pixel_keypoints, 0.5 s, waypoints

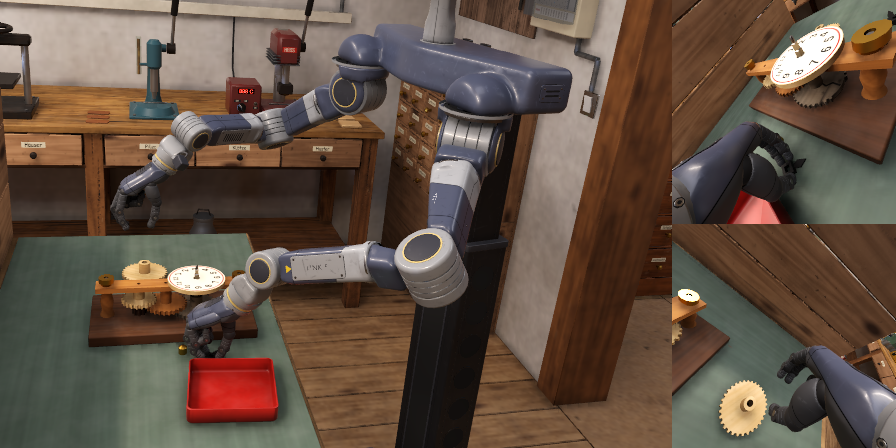R -438 -3 1595, -9 92 38, -96 1 -26, 38, tips 15 21 125, 24 73 125, 7 73 125, -10 40 66, -21 39 59. L -234 241 1348, -9 92 37, 96 18 -22, 16, tips 14 -30 124, 24 -61 125, 6 -61 126, -10 -43 56, -22 -42 51. Base. Camera 777, 9 -92 -38

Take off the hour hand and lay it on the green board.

R299423485313500485286500487t500500500i500500500m500500500r500500500l500500500 L376587493388677492363669494t500507500i500491500m500490500r500502504l500501503 B500500500
